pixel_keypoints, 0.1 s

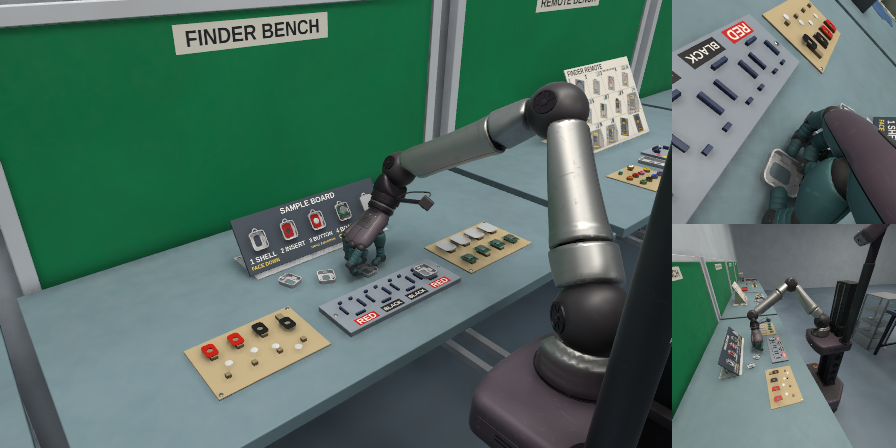R 67 105 1161, 1 89 46, -74 32 -59, 20, tips 16 22 106, 17 70 108, 6 44 74, -10 40 66, -21 39 59. Base. Camera 625, -1 -89 -46

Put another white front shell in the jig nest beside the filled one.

R530497499532566495525572503t500504499i500497498m500500497r500500497l501500497
